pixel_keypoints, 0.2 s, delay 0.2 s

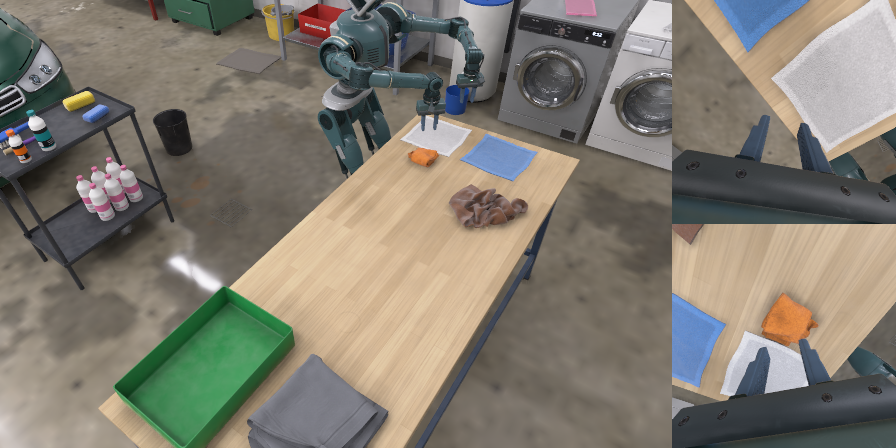R 392 -409 2088, 5 72 70, -100 9 -2, 39. L 603 -573 2282, 4 72 69, -100 9 -4, 37. Base. Camera 1350, -4 -72 -69

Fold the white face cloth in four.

R603323517605360514594359518 L634288502624323504636325499 B500500500
